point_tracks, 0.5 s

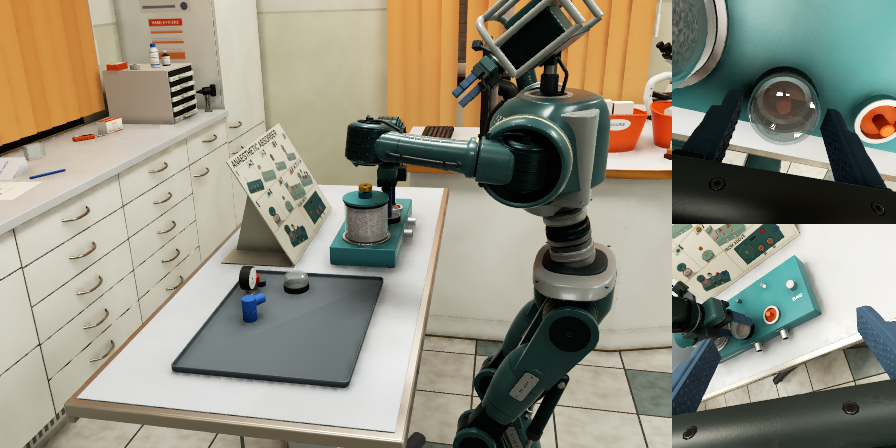R 345 -350 1804, -71 67 21, 33 5 94, 110. L 139 -42 1697, 4 94 35, 20 -35 92, 64. Base. Camera 659, -4 -93 -35
0: (492.6, 65.3, 1.779)
1: (456.1, 91.0, 1.743)
2: (462.9, 101.8, 1.866)
10: (387.9, 162.4, 1.656)
11: (390.4, 201.9, 1.736)
12: (386.4, 212.3, 1.659)
base: (0.000, 0.000, 0.000)

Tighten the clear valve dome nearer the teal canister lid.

0: (492.5, 65.3, 1.779)
1: (456.0, 91.0, 1.743)
2: (462.8, 101.9, 1.866)
10: (387.7, 162.4, 1.656)
11: (375.6, 204.2, 1.723)
12: (401.6, 210.0, 1.671)
